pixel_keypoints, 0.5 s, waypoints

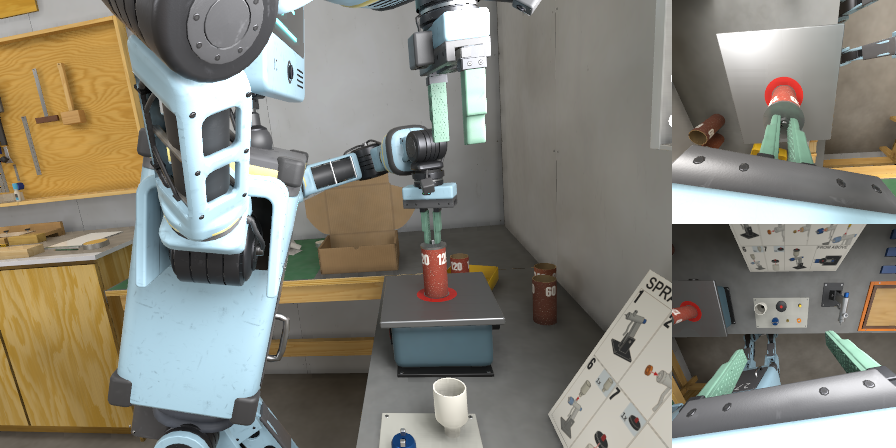R 141 -108 491, 12 97 22, 5 21 -98, 110. L 220 31 946, 12 97 22, -89 1 46, 12. Base. Camera 531, -12 -97 -21

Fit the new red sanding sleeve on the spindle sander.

R611201499 L591441500594518502596521497 B500500500
